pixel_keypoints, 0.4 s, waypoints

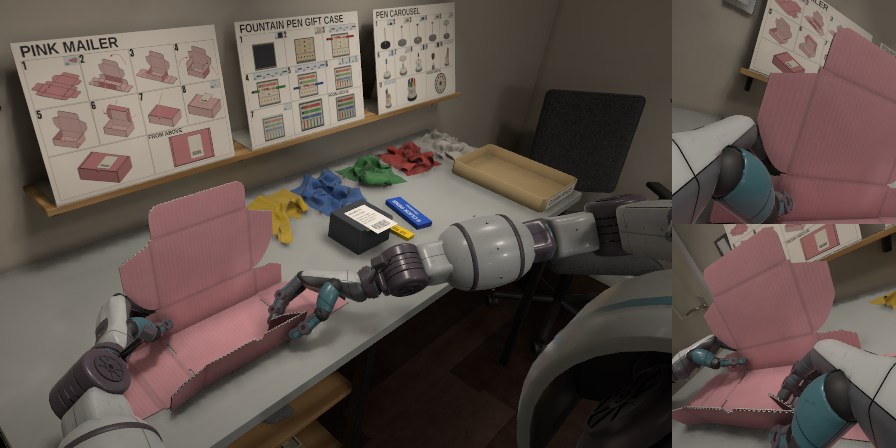R -94 198 1045, -61 75 -23, -72 -42 55, 29, tips 21 35 153, 29 88 155, 6 82 155. L -327 179 1014, 41 14 90, 69 60 -40, 0, tips 18 -47 152, 26 -66 154, 4 -62 153. Base. Camera 763, 10 -85 -52

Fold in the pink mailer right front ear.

R488579501456658503442642498t501504499i500495499m500498499 L278644502329647502324636502t500475490i503521490m503509495 B500500500
